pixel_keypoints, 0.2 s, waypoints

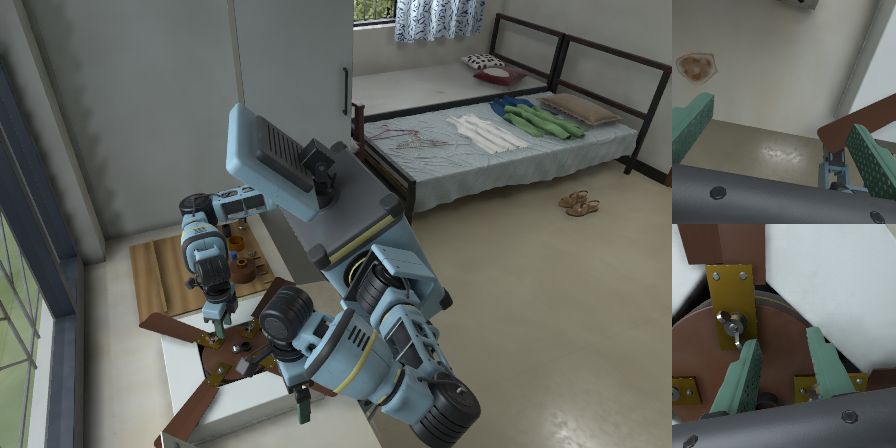R -305 283 1308, -1 81 59, 17 -58 80, 38. L -81 317 910, 0 81 58, -39 -53 75, 110. Base. Camera 1089, 0 -82 -58

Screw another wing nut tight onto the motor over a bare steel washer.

R380602494383659497390640491 L453684500
